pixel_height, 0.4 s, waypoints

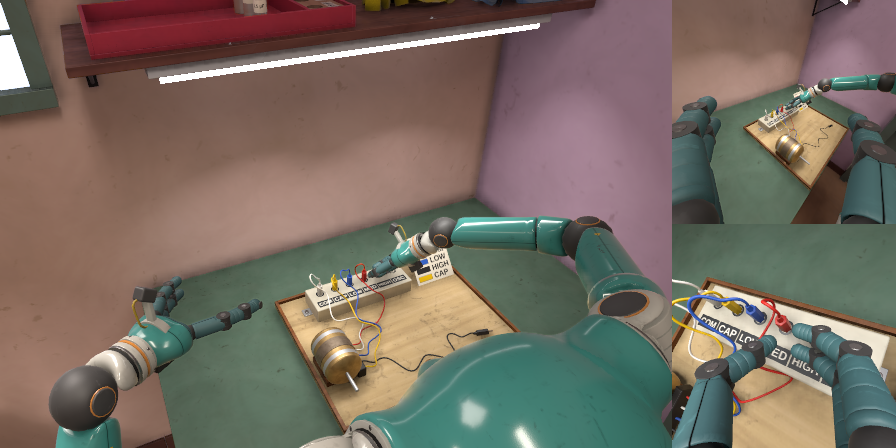R 100 857 1022, -62 73 28, 60 21 77, 14, tips 0 -16 145, 12 16 147, -12 14 146. L -192 539 581, 43 16 89, 90 -14 -41, 126, tips 0 75 145, 12 -74 147, -12 -74 147. Base. Camera 951, 0 57 82, 100 0 0

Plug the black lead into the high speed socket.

R394269121497493453502t500499500i500501500m500501501 L211297412 B500500500
